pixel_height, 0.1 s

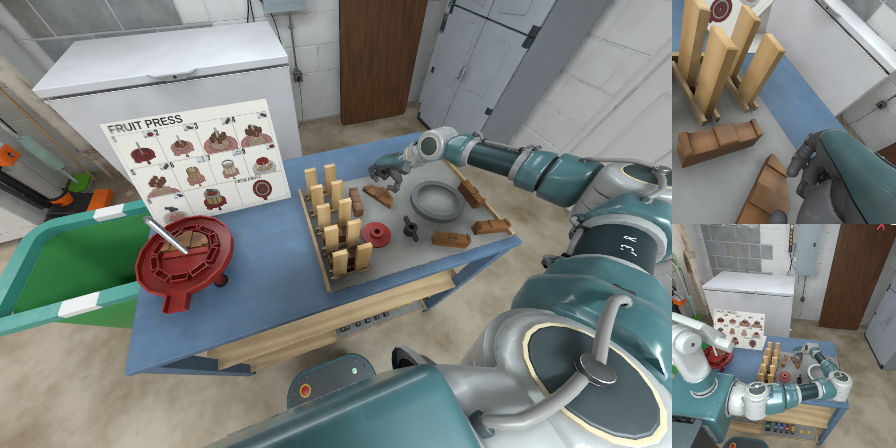R 148 524 511, -3 100 -5, -73 1 69, 22, tips 17 21 106, 17 72 108, 6 44 74, -10 40 66, -21 39 60. Base. Head -18 55. Camera 587, 0 82 57, 100 0 0

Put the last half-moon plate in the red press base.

R381188049500501500499t500500500i501500500m500500500r500500500l499500500 B500500500 E500500
